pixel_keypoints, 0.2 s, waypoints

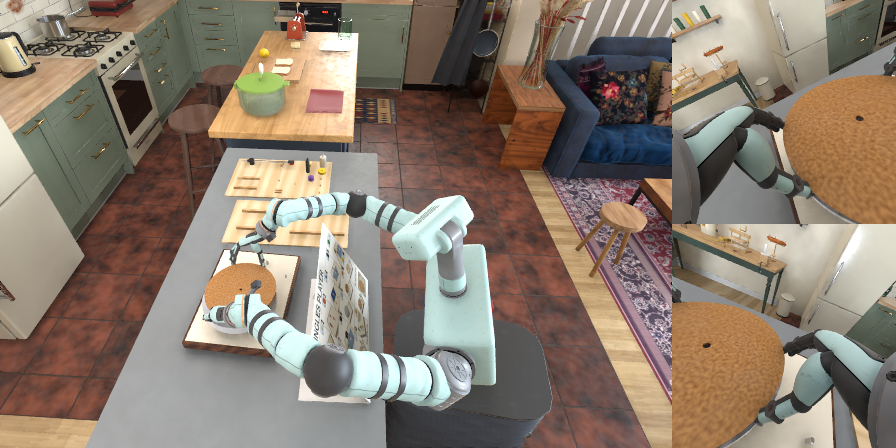R -277 125 1274, -7 95 31, -98 -13 15, 81, tips 8 -10 101, 19 82 106, 6 89 106. L -297 259 1130, 3 39 92, 100 2 -4, 81, tips 10 8 102, 19 -83 106, 6 -90 105. Base. Camera 1089, 1 -74 -68

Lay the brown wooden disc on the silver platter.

R411509503425565504398561501t508504501i503492501m500500500 L381627510409640509379638509t507498500i503507502m500500500 B500501500
